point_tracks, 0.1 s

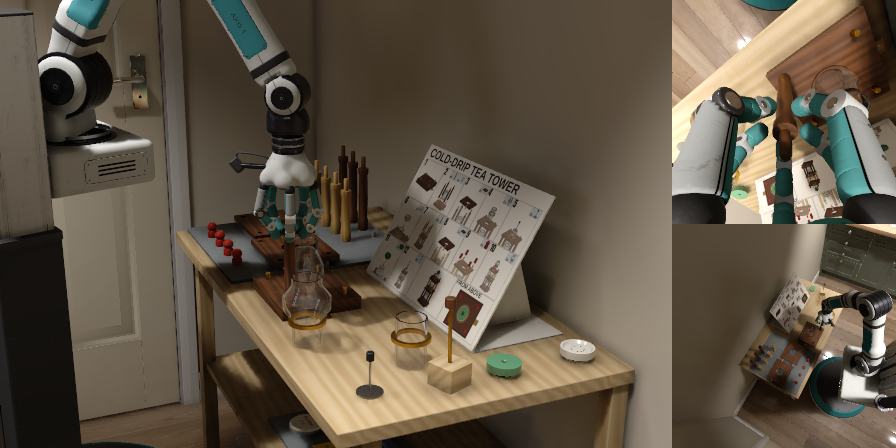R -86 11 1711, -1 95 31, 92 -12 38, 35, tips 0 -25 146, 24 -7 147, 15 21 146, -15 21 146, -24 -8 147. Base. Camera 715, 0 -95 -31
0: (287.4, 165.9, 1.673)
1: (274.1, 231.1, 1.700)
2: (301.9, 227.4, 1.721)
3: (0.000, -0.025, 0.146)
4: (0.024, -0.007, 0.147)
5: (0.015, 0.021, 0.146)
6: (-0.015, 0.021, 0.146)
7: (-0.024, -0.008, 0.147)
base: (0.000, 0.000, 0.000)

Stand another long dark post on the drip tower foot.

0: (288.6, 146.2, 1.671)
1: (270.8, 212.5, 1.694)
2: (308.2, 207.6, 1.723)
3: (0.000, -0.035, 0.146)
4: (0.034, -0.011, 0.146)
5: (0.021, 0.029, 0.146)
6: (-0.021, 0.029, 0.146)
7: (-0.034, -0.011, 0.147)
